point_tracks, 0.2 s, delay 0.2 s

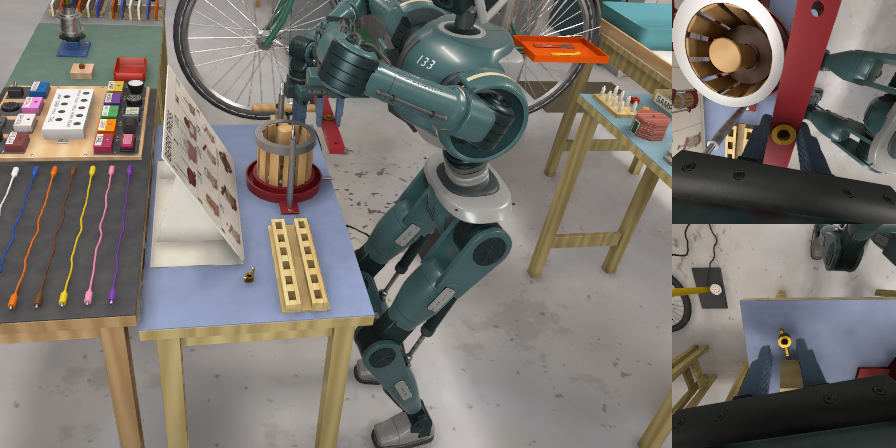R -106 -295 1791, -9 80 59, 39 58 -72, 30. L -18 -238 1451, -9 81 59, 98 -2 18, 32. Base. Camera 872, 9 -80 -59
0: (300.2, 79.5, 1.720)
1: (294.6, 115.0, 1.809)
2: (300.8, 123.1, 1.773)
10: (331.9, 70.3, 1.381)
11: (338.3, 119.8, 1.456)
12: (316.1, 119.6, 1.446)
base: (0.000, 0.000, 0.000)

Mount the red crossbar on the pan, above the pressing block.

0: (300.3, 79.5, 1.720)
1: (294.6, 115.0, 1.809)
2: (300.8, 123.1, 1.773)
10: (299.9, 38.0, 1.374)
11: (301.2, 89.1, 1.447)
12: (292.0, 89.0, 1.443)
